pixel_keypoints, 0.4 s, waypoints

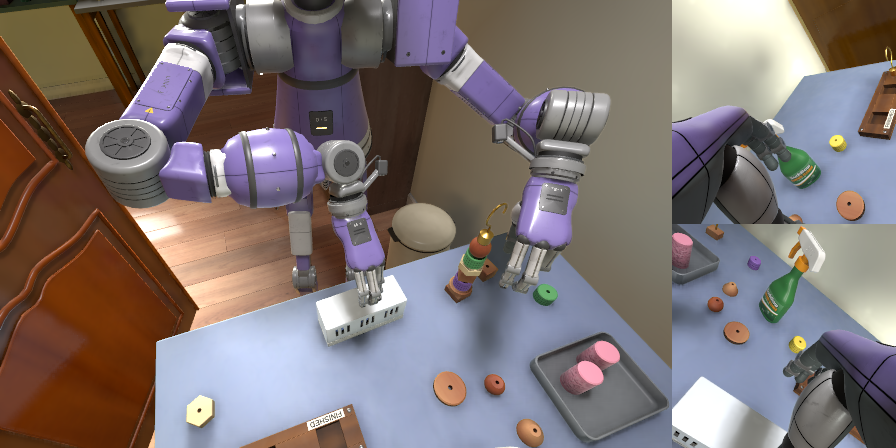R 52 91 636, -2 60 80, 37 75 -55, 96, tips 15 -10 123, 21 102 126, 4 104 125, -13 104 121. L 271 62 515, -2 74 67, 32 -63 71, 63, tips 15 -8 124, 24 -85 125, 6 -85 125, -10 -40 66. Base. Camera 747, -2 -65 -76

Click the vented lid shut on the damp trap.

done
